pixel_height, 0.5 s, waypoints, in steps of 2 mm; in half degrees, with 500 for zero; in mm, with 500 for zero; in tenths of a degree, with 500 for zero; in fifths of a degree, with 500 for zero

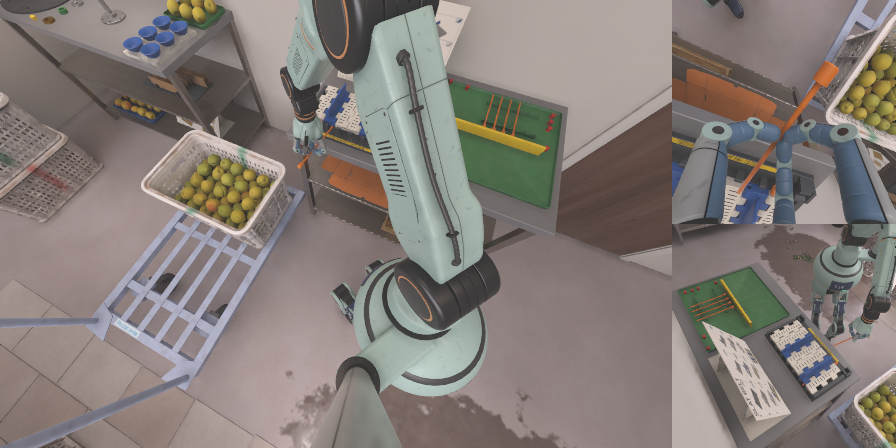R -83 616 523, 1 100 1, -86 0 51, 4, tips 0 -13 132, 7 5 132, -7 4 132. Base. Head -34 68. Camera 1481, 0 92 38, 100 0 0

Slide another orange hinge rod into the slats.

R314152415500487500496t500504498i496498497m504498497 B500500500 E501500
